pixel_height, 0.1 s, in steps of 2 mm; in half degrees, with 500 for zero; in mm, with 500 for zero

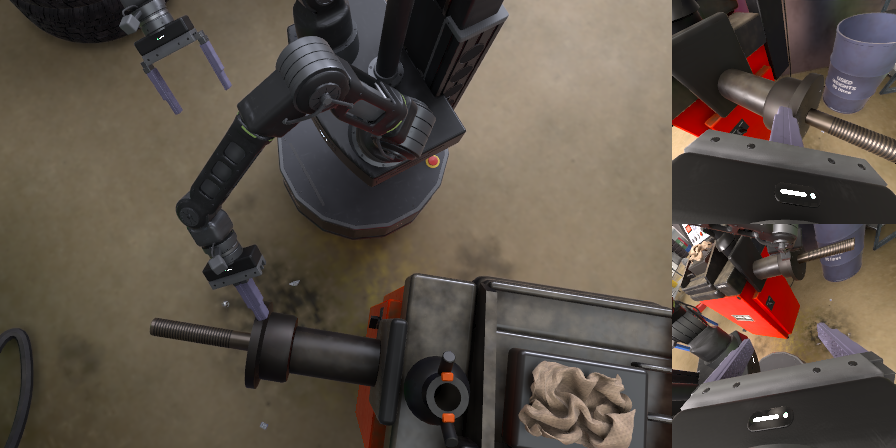R -273 941 464, 43 59 -68, -90 29 -32, 110. L -147 1037 22, 39 56 -73, -91 32 -24, 0. Camera 1831, 1 98 20, 100 -1 0

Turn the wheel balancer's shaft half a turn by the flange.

R200094445500500500500 L257325405503500500500
